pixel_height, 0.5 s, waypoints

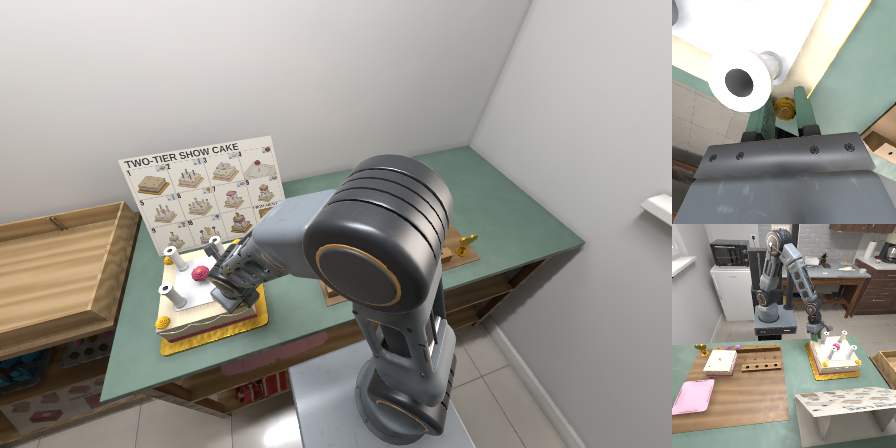R -231 576 280, -28 94 19, 56 0 83, 27. Base. Camera 683, 0 75 66, 100 0 0

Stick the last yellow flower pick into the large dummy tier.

R238295107500500501511
